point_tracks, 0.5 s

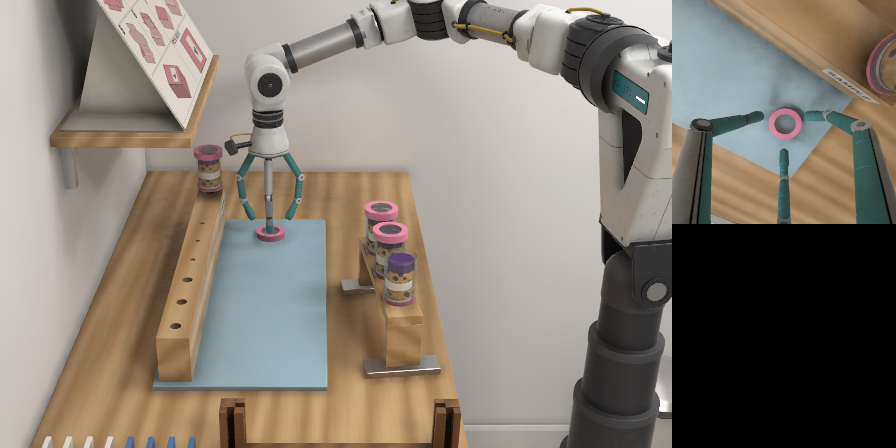R -132 -10 1905, -1 90 43, -4 -43 90, 70, tips 0 -41 200, 36 21 199, -36 21 200. Base. Camera 868, 1 -90 -43
0: (268.0, 162.7, 1.853)
1: (268.8, 227.8, 1.864)
2: (269.8, 208.6, 1.945)
3: (0.000, -0.041, 0.200)
4: (0.036, 0.021, 0.199)
5: (-0.036, 0.021, 0.200)
base: (0.000, 0.000, 0.000)

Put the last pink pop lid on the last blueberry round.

0: (268.1, 165.6, 1.857)
1: (268.5, 230.6, 1.868)
2: (269.5, 211.2, 1.950)
3: (0.000, -0.042, 0.200)
